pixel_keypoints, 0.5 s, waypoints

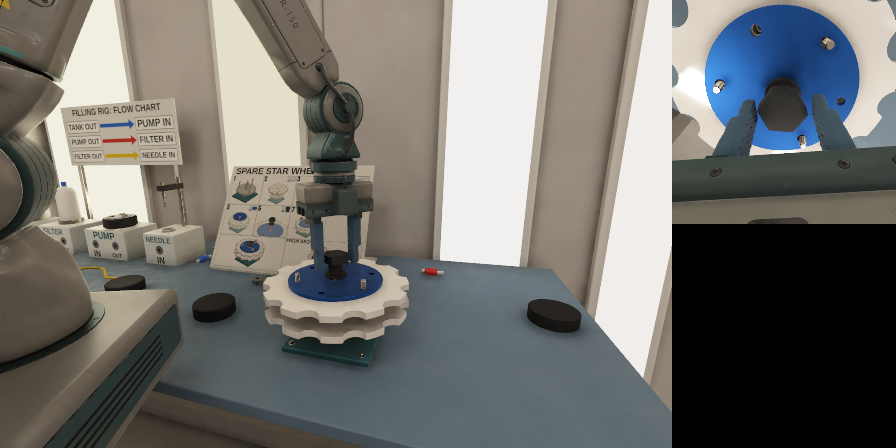R 1 53 528, 2 97 23, 90 -12 41, 49. Base. Camera 1172, -2 -97 -23

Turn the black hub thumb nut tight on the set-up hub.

R498436500501559462498538536 B500500501
